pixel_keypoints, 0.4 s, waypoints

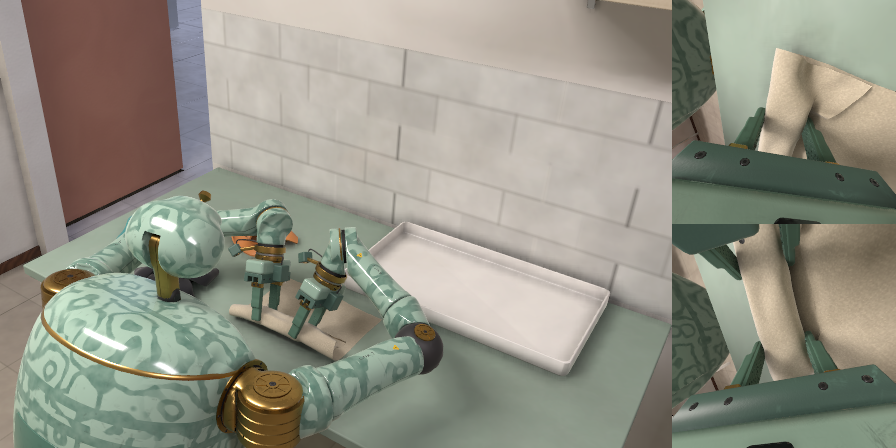R -72 228 1479, -43 87 24, 50 1 87, 54. L -159 199 1526, -9 99 5, 50 0 87, 50. Base. Camera 972, 2 -87 -50

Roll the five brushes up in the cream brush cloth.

R495583513458651501474655497 L439551512435632496421628500 B500500501
